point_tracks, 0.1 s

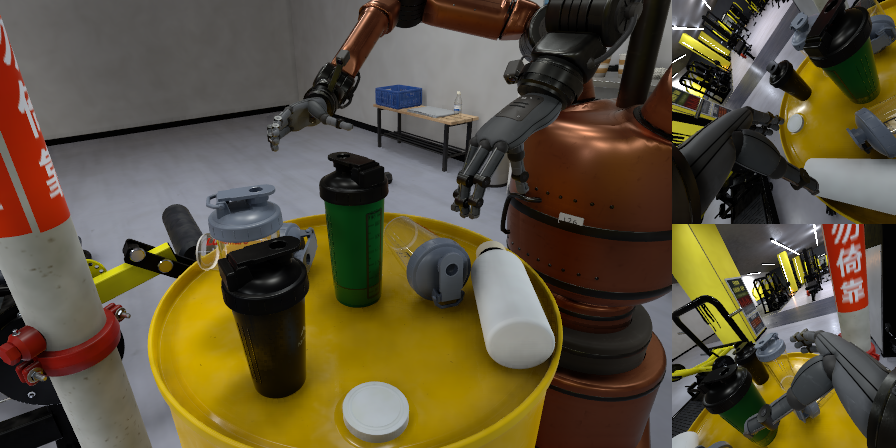R -37 -150 702, 35 64 -68, -93 19 -31, 81, tips 13 -24 96, 18 102 96, 3 103 97, -11 103 94. L 183 -34 500, 6 90 43, 88 -25 40, 81, tips 13 10 103, 18 -89 104, 3 -89 105, -11 -90 102. Camera 1251, -6 -90 -43
0: (291.6, 98.8, 0.784)
1: (341.0, 127.9, 0.718)
2: (282.8, 135.4, 0.687)
3: (0.013, -0.024, 0.096)
4: (0.018, 0.102, 0.096)
5: (0.003, 0.103, 0.097)
6: (-0.011, 0.103, 0.094)
10: (502.8, 87.1, 0.449)
11: (522.0, 184.8, 0.520)
12: (458.7, 203.8, 0.480)
13: (0.013, 0.010, 0.103)
14: (0.018, -0.089, 0.104)
15: (0.003, -0.089, 0.105)
16: (-0.011, -0.090, 0.102)

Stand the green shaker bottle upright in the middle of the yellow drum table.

done
